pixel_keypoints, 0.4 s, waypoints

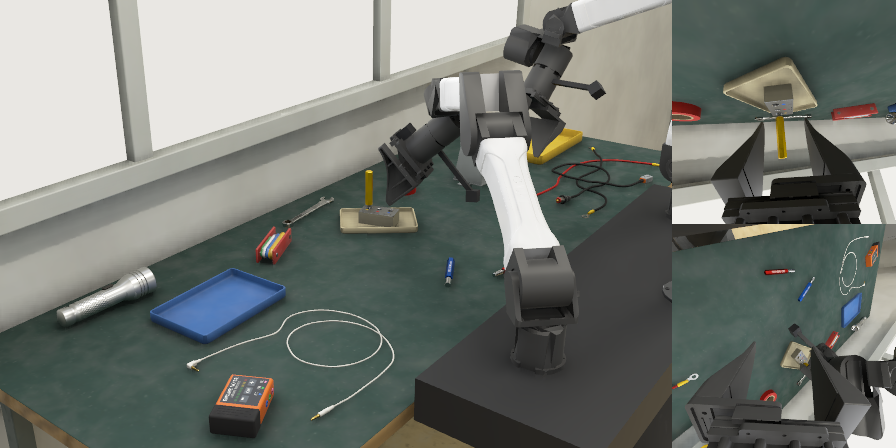R 352 -152 1511, -48 87 -3, -73 -42 -54, 74. L 117 -55 1580, -68 53 51, -37 36 -86, 54. Camera 649, -1 -92 -40

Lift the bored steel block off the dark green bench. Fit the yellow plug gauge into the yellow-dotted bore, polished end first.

R719292500 L622392452565460447580434461
